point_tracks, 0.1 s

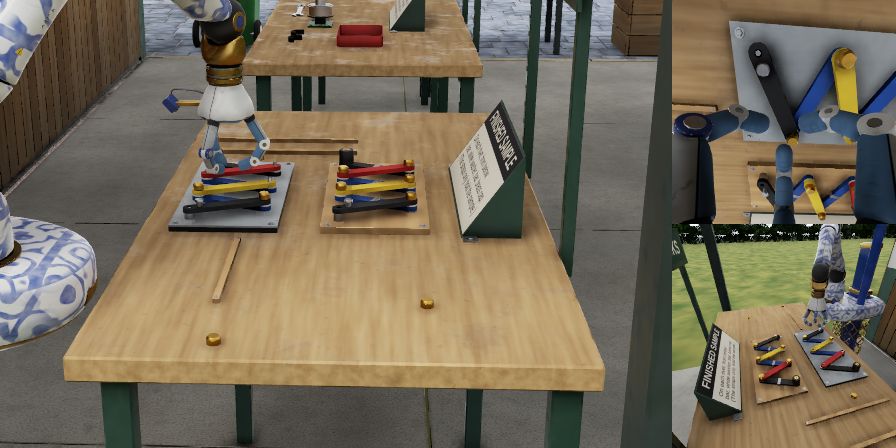R -181 -91 1879, 0 94 34, 48 -30 82, 32, tips 0 -24 132, 21 12 132, -21 12 132. Base. Camera 1491, 0 -94 -34
0: (224.6, 98.8, 1.837)
1: (218.3, 172.8, 1.857)
2: (235.8, 164.7, 1.900)
3: (0.000, -0.024, 0.132)
4: (0.021, 0.012, 0.132)
5: (-0.021, 0.012, 0.132)
base: (0.000, 0.000, 0.000)

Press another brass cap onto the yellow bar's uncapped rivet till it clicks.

0: (242.4, 102.1, 1.798)
1: (235.8, 177.8, 1.817)
2: (253.3, 169.5, 1.860)
